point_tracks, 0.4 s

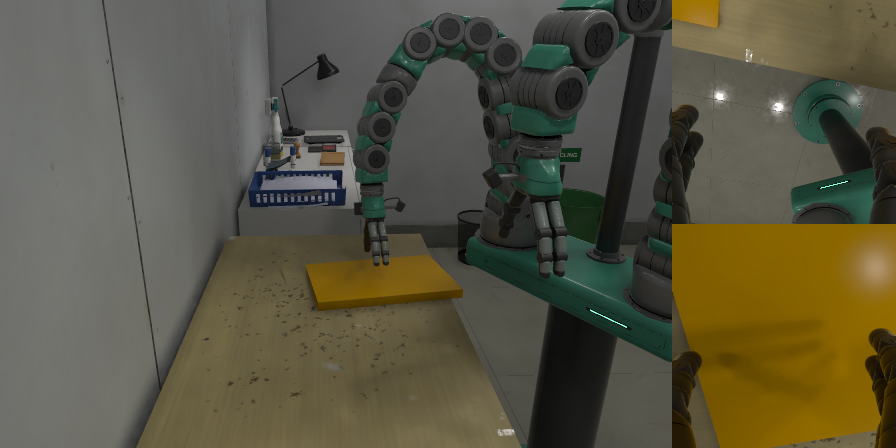R 96 74 1349, 4 98 17, 17 16 -97, 126, tips 0 -75 145, 12 74 147, -12 74 147. L 297 36 828, 0 94 35, -17 -34 92, 126, tips 0 75 146, 12 -74 147, -12 -73 146. Camera 610, 0 -94 -35
0: (371.4, 205.4, 1.329)
1: (366.5, 246.2, 1.421)
2: (380.0, 258.6, 1.278)
3: (0.000, -0.075, 0.145)
4: (0.012, 0.074, 0.147)
5: (-0.012, 0.074, 0.147)
10: (535.1, 171.6, 0.786)
11: (503.6, 229.5, 0.895)
12: (550.8, 265.8, 0.760)
13: (0.000, 0.075, 0.146)
14: (0.012, -0.074, 0.147)
15: (-0.012, -0.073, 0.146)

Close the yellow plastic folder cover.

0: (377.5, 218.6, 1.293)
1: (370.4, 254.8, 1.396)
2: (384.7, 275.6, 1.258)
4: (0.012, 0.074, 0.146)
5: (-0.012, 0.073, 0.147)
10: (535.3, 171.7, 0.786)
11: (503.6, 229.5, 0.895)
12: (550.8, 266.0, 0.760)
13: (0.000, 0.074, 0.146)
14: (0.012, -0.073, 0.146)
